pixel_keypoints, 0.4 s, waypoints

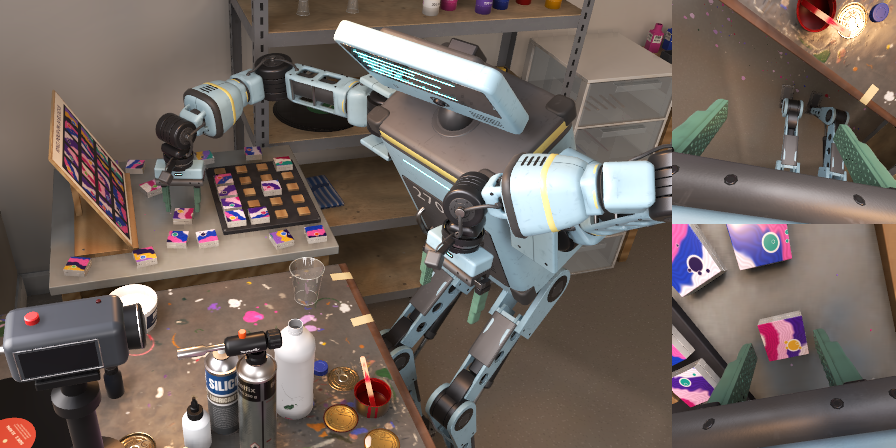R -377 -44 1728, -5 81 58, -100 -1 -8, 60. L 200 128 1239, -6 80 59, -60 -50 62, 110. Base. Camera 1026, 5 -81 -58

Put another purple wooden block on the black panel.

R345420506358481505338481507 L623527500 B500500500
